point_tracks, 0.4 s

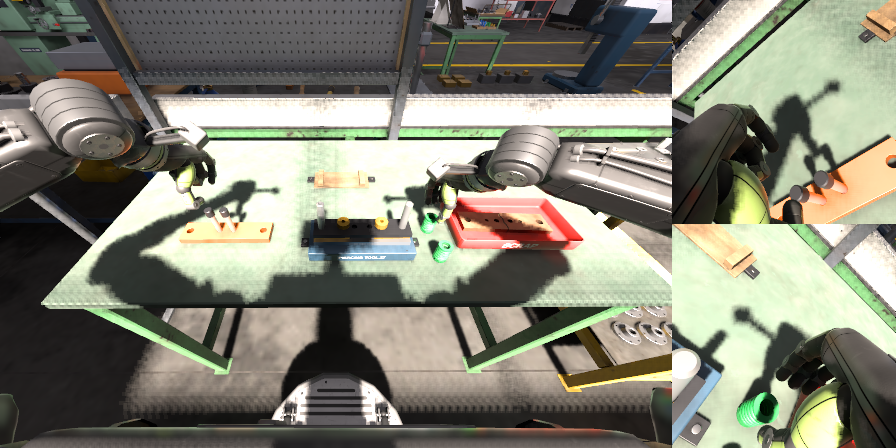R 232 -36 522, 1 67 74, -8 -74 67, 44, tips 15 17 125, 21 76 125, 4 76 125, -13 77 122, -27 79 109. L -268 -62 468, 0 67 74, 2 74 -67, 31, tips 16 -16 107, 16 -79 108, 6 -43 74, -10 -41 66, -22 -39 60. Base. Head 0 48. Camera 437, 0 -67 -74
0: (454.5, 162.4, 0.433)
1: (439.9, 217.4, 0.500)
2: (429.5, 198.2, 0.543)
3: (0.015, 0.017, 0.125)
4: (0.021, 0.076, 0.125)
5: (0.004, 0.076, 0.125)
6: (-0.013, 0.077, 0.122)
7: (-0.027, 0.079, 0.109)
10: (176.8, 138.8, 0.379)
11: (202.1, 201.6, 0.451)
12: (211.1, 185.7, 0.485)
13: (0.016, -0.016, 0.107)
14: (0.016, -0.079, 0.108)
15: (0.006, -0.043, 0.074)
16: (-0.010, -0.041, 0.066)
17: (-0.022, -0.039, 0.060)
base: (0.000, 0.000, 0.000)
head: (0.002, 0.836)

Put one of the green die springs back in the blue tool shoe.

0: (447.1, 178.2, 0.459)
1: (434.1, 228.3, 0.526)
2: (424.6, 209.3, 0.569)
4: (0.020, 0.076, 0.125)
5: (0.004, 0.077, 0.125)
10: (176.9, 138.8, 0.379)
11: (202.2, 201.6, 0.451)
12: (211.1, 185.8, 0.485)
13: (0.016, -0.015, 0.108)
14: (0.016, -0.080, 0.108)
head: (0.001, 0.834)
